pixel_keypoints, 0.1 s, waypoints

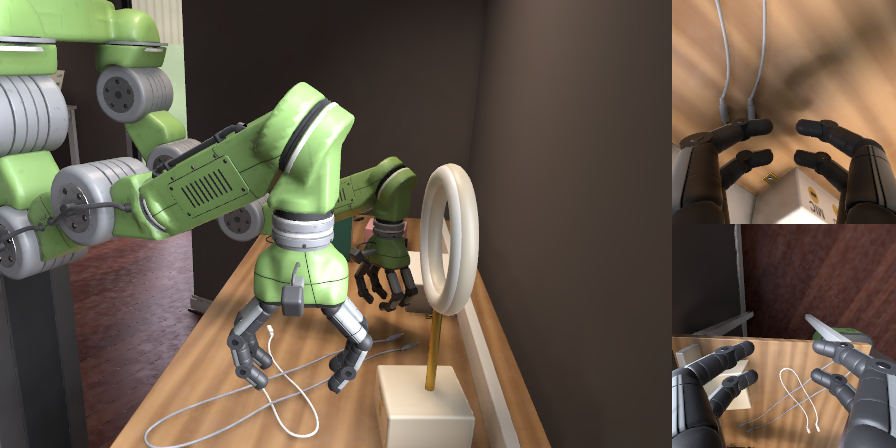R -39 158 576, -4 95 30, -100 -5 0, 60, tips 19 -38 138, 18 38 139, -18 38 139, -18 -38 139. L 94 162 1091, -4 95 31, -61 -26 74, 22, tips 18 19 131, 18 -19 130, -18 -19 130, -18 19 130. Base. Camera 1292, 4 -95 -30

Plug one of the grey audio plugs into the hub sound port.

R467566500500726501425720500t500499500i500499500m500499500r500500500 L549553471539634470552645473t500501500i500499500m500499500r500501500 B500499500
